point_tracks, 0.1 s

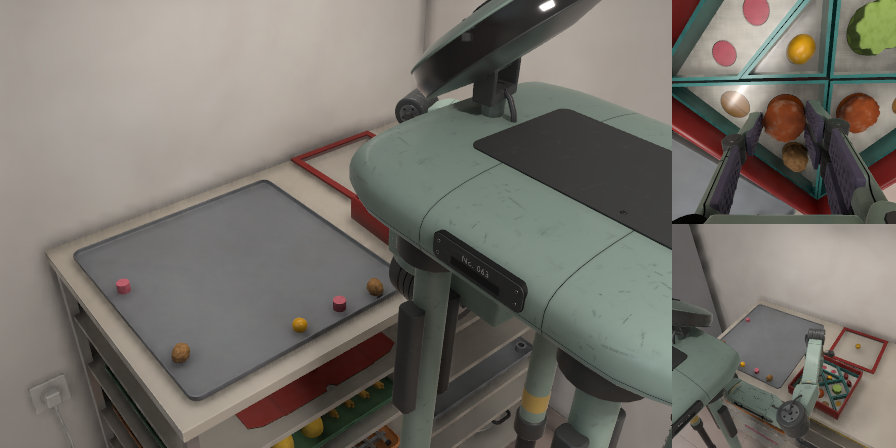R 161 -21 1503, 1 83 55, 98 10 -18, 44. Base. Camera 868, -1 -83 -55
0: (413.1, 164.1, 1.437)
1: (395.3, 211.8, 1.509)
2: (425.2, 214.8, 1.498)
base: (0.000, 0.000, 0.000)

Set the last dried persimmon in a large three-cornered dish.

0: (412.8, 169.7, 1.444)
1: (395.5, 216.8, 1.516)
2: (424.4, 219.8, 1.505)
